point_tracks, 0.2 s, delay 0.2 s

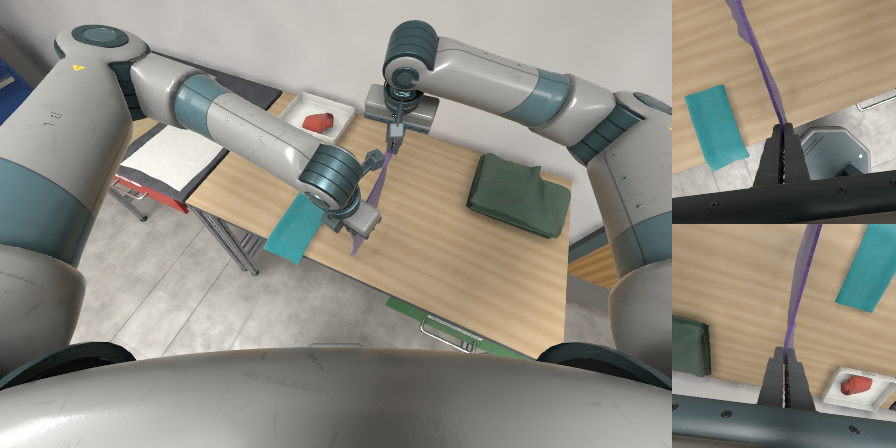R 137 -184 656, 11 25 96, -93 -31 18, 4. L 39 9 620, 18 28 94, 78 54 -31, 3. Base. Head 0 60. Camera 1609, 0 -50 -87
0: (398.1, 114.7, 0.540)
1: (397.2, 147.4, 0.654)
2: (387.5, 144.8, 0.658)
10: (344.6, 209.7, 0.506)
11: (356.4, 229.8, 0.616)
12: (348.3, 224.3, 0.623)
base: (0.000, 0.000, 0.000)
head: (0.001, 1.045)

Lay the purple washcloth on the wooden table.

0: (390.5, 121.0, 0.562)
1: (389.2, 158.3, 0.669)
2: (379.2, 155.2, 0.674)
10: (344.3, 208.9, 0.491)
11: (350.5, 235.5, 0.598)
12: (342.1, 230.9, 0.604)
